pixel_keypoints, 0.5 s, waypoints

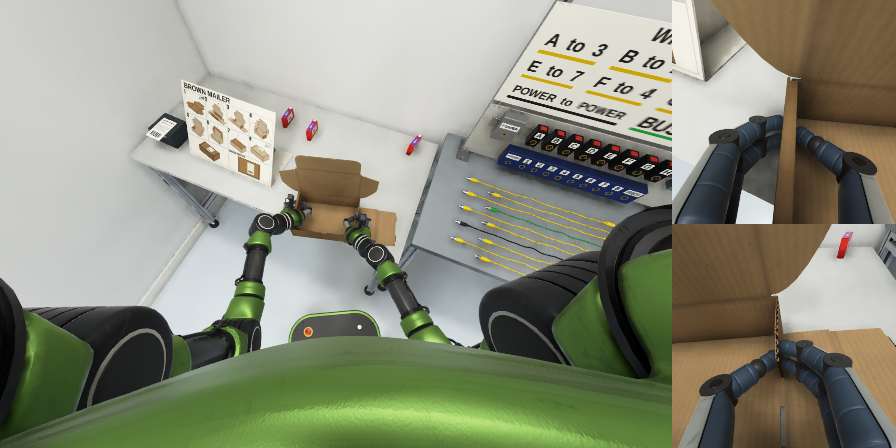R 86 -24 961, 10 -55 83, 99 11 -4, 0, tips 0 -12 143, 12 2 144, -12 2 147. L -149 -73 995, 5 -42 91, 99 11 -1, 9, tips 0 19 143, 12 -8 145, -12 -7 146. Base. Camera 1679, 0 -43 -90

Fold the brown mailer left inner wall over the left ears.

R521517502519488501524488501t500521489i500486492m500478488 L455489503464471503460470503t500499500i500504499m500508498 B500500500
